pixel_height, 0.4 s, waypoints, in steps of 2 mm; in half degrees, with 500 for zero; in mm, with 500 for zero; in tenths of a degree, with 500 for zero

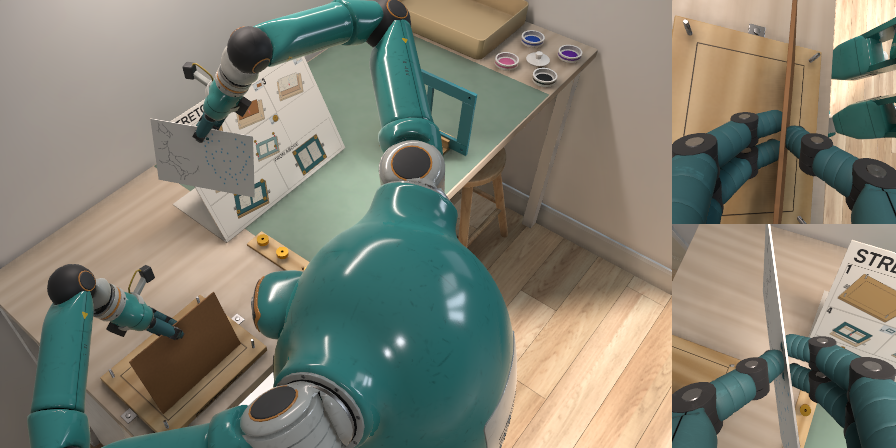R -261 821 966, -48 86 15, 31 1 95, 0, tips 0 -7 144, 12 6 146, -12 6 146. L -316 1053 685, 49 85 19, 75 -30 -59, 0, tips 0 8 145, 12 -7 146, -12 -7 146. Base. Camera 1990, -1 74 67, 100 2 0

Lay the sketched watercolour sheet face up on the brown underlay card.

R202132584500500500501t500515492i500488494m500489495 L173331468500500500506t500505500i500495501m500495500 B500500500
